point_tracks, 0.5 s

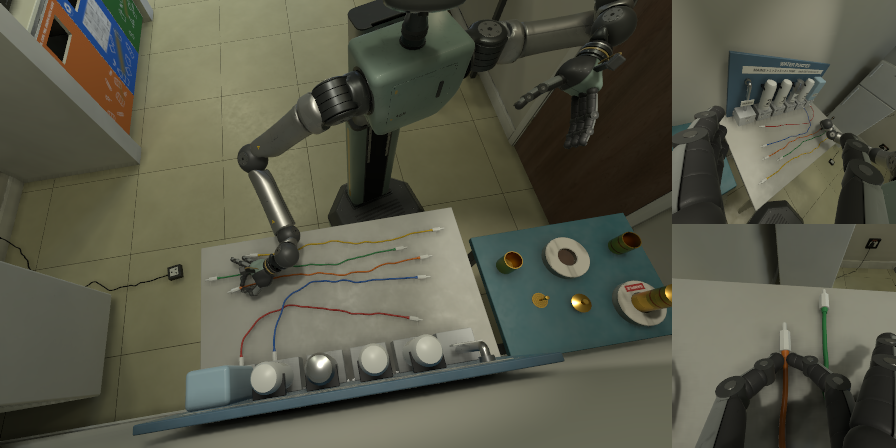R -315 215 1149, -70 51 50, -35 -86 37, 2, tips 0 -9 146, 23 99 132, 0 10 146, -23 104 128. L 466 -223 729, -54 84 7, -84 -54 -5, 126, tips 0 76 145, 23 -74 147, 0 -74 147, -23 -74 147. Base. Camera 1138, -5 -40 -92
0: (264.1, 270.3, 1.088)
1: (244.1, 288.4, 1.145)
2: (242.5, 282.5, 1.153)
3: (0.000, -0.009, 0.146)
4: (0.023, 0.099, 0.132)
5: (0.000, 0.010, 0.146)
6: (-0.023, 0.104, 0.128)
10: (581.0, 72.8, 0.721)
11: (521.3, 102.2, 0.725)
12: (575.7, 139.1, 0.732)
13: (0.000, 0.076, 0.145)
14: (0.023, -0.074, 0.147)
15: (0.000, -0.074, 0.147)
16: (-0.023, -0.074, 0.147)
base: (0.000, 0.000, 0.000)

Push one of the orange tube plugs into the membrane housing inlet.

0: (265.7, 269.8, 1.098)
1: (246.5, 289.5, 1.153)
2: (244.0, 280.0, 1.166)
3: (0.000, -0.018, 0.145)
4: (0.023, 0.102, 0.129)
5: (0.000, 0.015, 0.146)
10: (580.3, 72.8, 0.720)
11: (520.5, 102.3, 0.725)
12: (575.1, 139.1, 0.732)
base: (0.000, 0.000, -0.001)
